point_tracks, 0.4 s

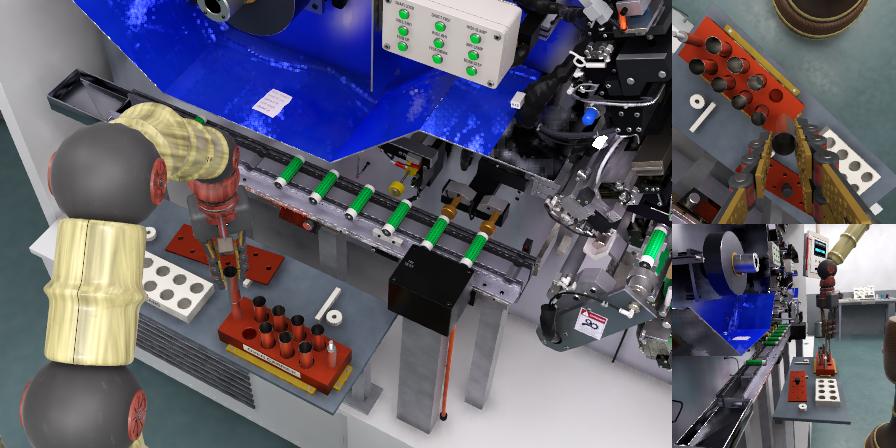R -177 77 1526, 1 63 78, -97 20 -15, 23. Base. Camera 1428, -2 -63 -78
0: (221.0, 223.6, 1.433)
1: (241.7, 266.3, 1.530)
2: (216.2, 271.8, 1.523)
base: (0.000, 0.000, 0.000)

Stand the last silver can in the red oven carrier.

0: (236.3, 259.7, 1.475)
1: (255.0, 299.5, 1.570)
2: (232.2, 304.6, 1.564)
